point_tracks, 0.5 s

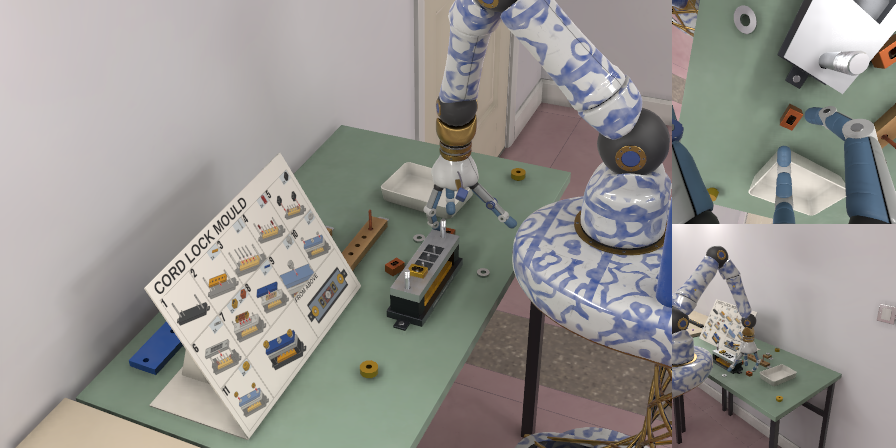R 231 -10 2005, 4 82 58, -89 -23 40, 110, tips 0 -118 121, 31 18 147, -31 18 147. Base. Camera 1209, -5 -82 -57
0: (454.1, 165.8, 1.936)
1: (484.1, 225.5, 1.979)
2: (422.0, 210.1, 2.031)
3: (0.000, -0.118, 0.121)
4: (0.031, 0.018, 0.147)
5: (-0.031, 0.018, 0.147)
base: (0.000, 0.000, 0.000)

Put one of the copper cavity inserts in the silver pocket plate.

0: (454.5, 174.9, 1.945)
1: (484.5, 234.0, 1.988)
2: (422.5, 218.8, 2.039)
3: (0.000, -0.119, 0.121)
5: (-0.032, 0.018, 0.147)
